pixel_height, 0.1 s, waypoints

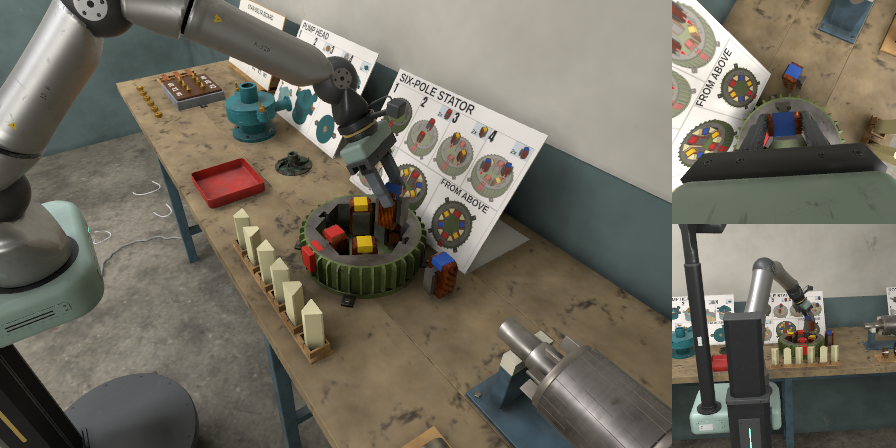R 90 478 696, 45 86 -24, -47 -1 -88, 48. Camera 656, -2 62 79, 100 3 0

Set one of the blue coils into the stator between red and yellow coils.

R394202159500502499490
